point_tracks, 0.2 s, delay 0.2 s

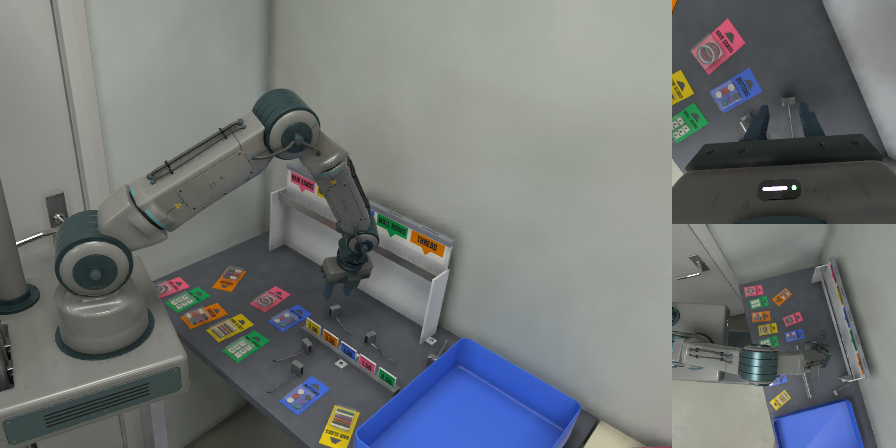R 3 166 1363, -23 66 72, 91 -11 40, 43. Base. Camera 906, 8 -86 -50
0: (348.5, 261.0, 1.277)
1: (324.5, 292.9, 1.351)
2: (347.7, 288.7, 1.376)
base: (0.000, 0.000, 0.000)

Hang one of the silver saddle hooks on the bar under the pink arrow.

0: (347.8, 267.0, 1.287)
1: (324.3, 298.5, 1.360)
2: (347.0, 293.2, 1.387)
